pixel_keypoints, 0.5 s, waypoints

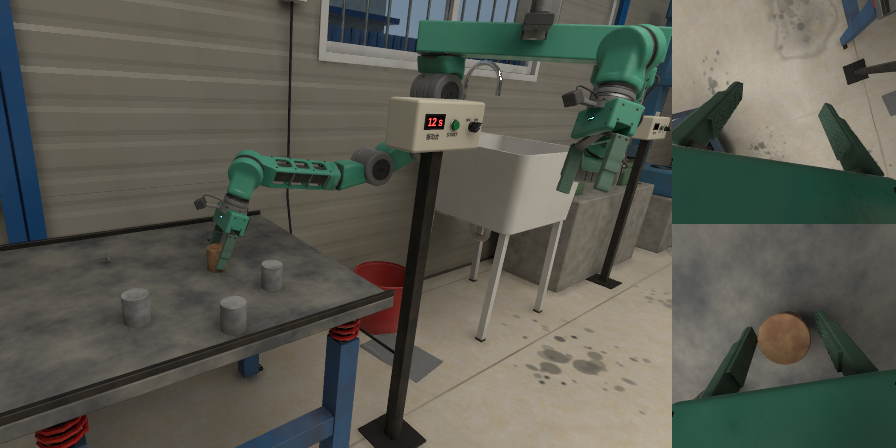R -305 91 1084, -36 93 12, -51 -30 80, 76. L 431 -69 749, -32 95 4, -2 -5 100, 104. Base. Camera 1095, 7 -94 -32

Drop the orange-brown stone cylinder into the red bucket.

R395487500382558517376547484 B500500500
